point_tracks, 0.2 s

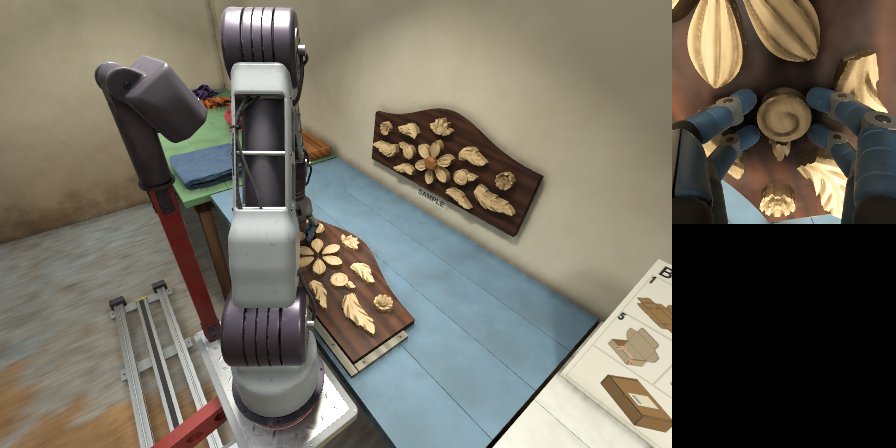R -119 38 994, -1 79 62, -93 21 -29, 41, tips 18 -30 147, 18 27 146, -18 29 147, -18 -31 146. Base. Camera 669, 1 -80 -60
0: (294.6, 203.7, 0.920)
1: (306.5, 233.1, 1.003)
2: (287.7, 237.4, 0.985)
3: (0.018, -0.030, 0.147)
4: (0.018, 0.027, 0.146)
5: (-0.018, 0.029, 0.147)
6: (-0.018, -0.031, 0.146)
base: (0.000, 0.000, 0.000)

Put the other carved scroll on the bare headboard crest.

0: (294.4, 203.1, 0.918)
1: (307.3, 232.3, 1.002)
2: (286.5, 237.1, 0.983)
4: (0.018, 0.034, 0.147)
6: (-0.018, -0.030, 0.146)
